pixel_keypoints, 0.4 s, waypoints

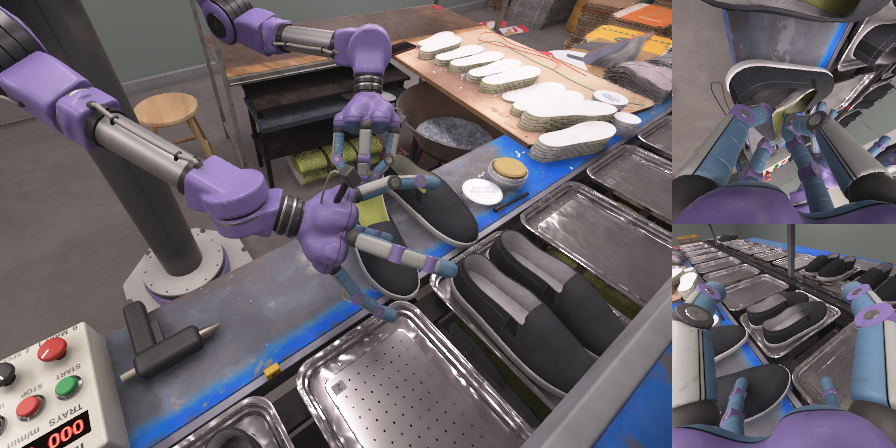R 115 41 523, 94 27 23, -29 95 8, 195, tips 0 -110 179, 110 0 179, 0 110 179, -111 1 179. L 60 -87 700, -3 99 13, 99 4 -9, 3, tips 0 7 177, 17 1 177, -1 -16 175, -6 -4 178. Camera 564, 1 -67 -74

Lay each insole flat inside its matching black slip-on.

R500509505591441508550631505t500500500i500500500m500500500r490502495 L536359491534446491526445487t500476482i464499474m500531478r536504469
